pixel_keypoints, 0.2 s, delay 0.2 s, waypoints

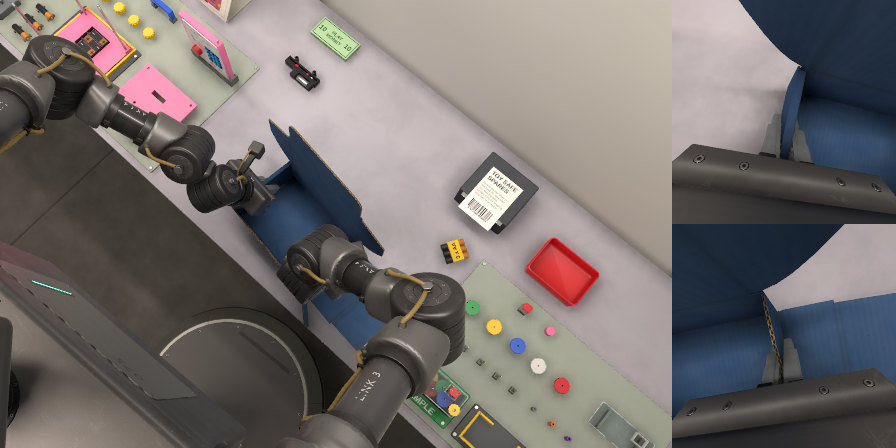R 9 86 1225, 31 -2 95, 67 72 -20, 2. L -138 -80 1251, 38 -8 92, 66 73 -20, 10. Base. Camera 1222, -1 -26 -97

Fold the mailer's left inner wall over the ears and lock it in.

R484570506500558506505565507 L407449518439453517432441516 B500500500
